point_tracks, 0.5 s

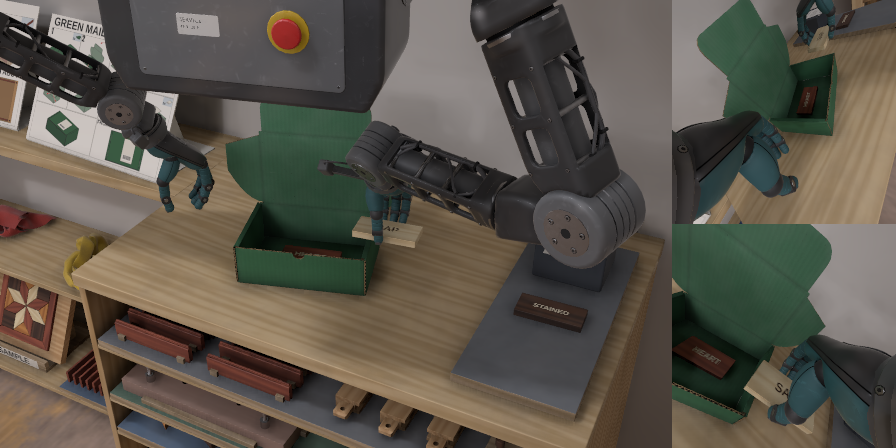R 80 3 1422, 2 84 54, 29 -52 80, 45, tips 15 14 124, 21 75 125, 4 74 126, -12 73 122. L -269 -37 1485, -11 88 47, -86 15 -48, 36, tips 15 -21 124, 21 -72 125, 4 -72 125, -12 -74 122. Base. Camera 897, -2 -84 -54
0: (383.2, 162.6, 1.357)
1: (377.8, 235.2, 1.396)
2: (387.1, 214.9, 1.449)
3: (0.015, 0.014, 0.124)
4: (0.021, 0.075, 0.125)
5: (0.004, 0.074, 0.126)
6: (-0.012, 0.073, 0.122)
10: (184.9, 139.2, 1.429)
11: (167.7, 204.1, 1.471)
12: (197.9, 199.8, 1.498)
13: (0.015, -0.021, 0.124)
14: (0.021, -0.072, 0.125)
15: (0.004, -0.072, 0.125)
16: (-0.012, -0.074, 0.122)
base: (0.000, 0.000, 0.000)

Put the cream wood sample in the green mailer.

0: (320.5, 151.7, 1.415)
1: (319.3, 219.5, 1.460)
2: (325.7, 204.4, 1.501)
3: (0.015, 0.028, 0.122)
4: (0.021, 0.069, 0.124)
5: (0.004, 0.069, 0.125)
6: (-0.013, 0.071, 0.122)
10: (184.7, 139.2, 1.429)
11: (167.5, 204.1, 1.471)
12: (197.8, 199.8, 1.498)
14: (0.021, -0.073, 0.125)
15: (0.004, -0.073, 0.125)
